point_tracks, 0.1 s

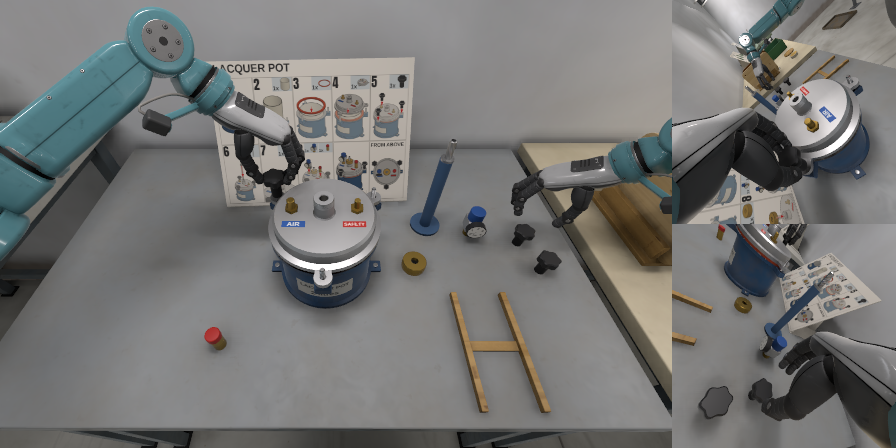R 383 -18 578, 0 64 77, -87 -38 32, 52, tips 15 13 124, 21 80 125, 4 80 125. L -103 -79 505, 0 65 76, -100 6 -5, 28, tips 15 -25 124, 21 -69 125, 4 -67 126. Base. Head 0 50. Camera 1283, 0 -64 -77
0: (576.6, 163.3, 0.486)
1: (558.8, 220.9, 0.566)
2: (518.0, 206.7, 0.589)
3: (0.015, 0.013, 0.124)
4: (0.021, 0.080, 0.125)
5: (0.004, 0.080, 0.125)
10: (258.5, 106.9, 0.414)
11: (257.7, 175.8, 0.504)
12: (287.1, 174.2, 0.506)
13: (0.015, -0.025, 0.124)
14: (0.021, -0.069, 0.125)
15: (0.004, -0.067, 0.126)
base: (0.000, 0.000, 0.000)
head: (-0.002, 0.873)

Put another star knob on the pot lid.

0: (571.6, 169.5, 0.496)
1: (554.9, 225.0, 0.576)
2: (514.9, 211.0, 0.599)
3: (0.016, 0.014, 0.124)
10: (258.3, 107.6, 0.415)
11: (261.9, 176.0, 0.505)
12: (282.1, 175.0, 0.507)
13: (0.016, -0.042, 0.120)
14: (0.021, -0.056, 0.122)
15: (0.004, -0.062, 0.124)
